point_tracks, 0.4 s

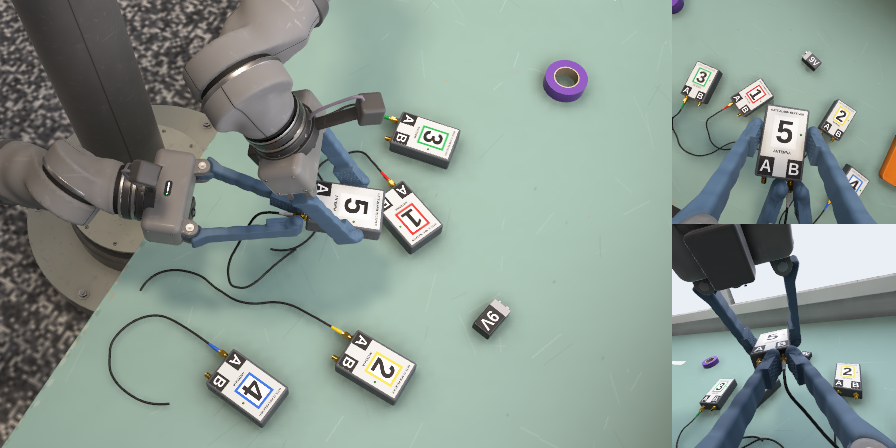R -49 -10 1020, 99 15 3, -12 92 -38, 7. L 14 -21 1018, 41 44 80, -12 89 -43, 53. Camera 1081, 1 -44 -90
0: (186.2, 198.6, 1.016)
1: (293.5, 203.6, 1.025)
2: (290.2, 225.1, 1.015)
10: (300.3, 151.1, 0.922)
11: (343.9, 234.0, 1.002)
12: (351.1, 176.3, 1.034)

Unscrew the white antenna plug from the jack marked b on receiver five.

0: (185.3, 199.5, 1.016)
1: (291.4, 212.6, 1.030)
2: (290.7, 215.6, 1.010)
10: (300.3, 151.0, 0.922)
11: (344.5, 230.0, 1.004)
12: (350.7, 180.0, 1.031)
